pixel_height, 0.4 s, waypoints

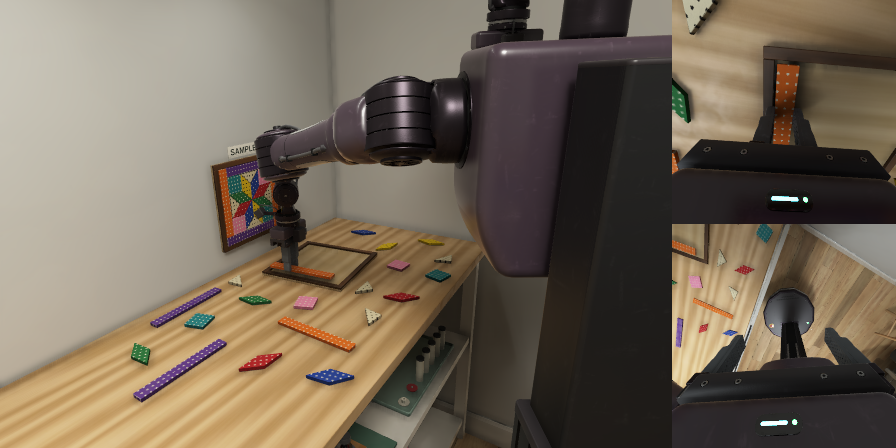R 301 56 803, 0 100 0, 100 0 -6, 110. L -143 492 1074, 0 100 -1, 47 1 89, 24. Base. Camera 528, -1 33 94, 100 4 0

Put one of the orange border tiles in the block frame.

R500102471500500500500 L290265030500500500476 B500500500
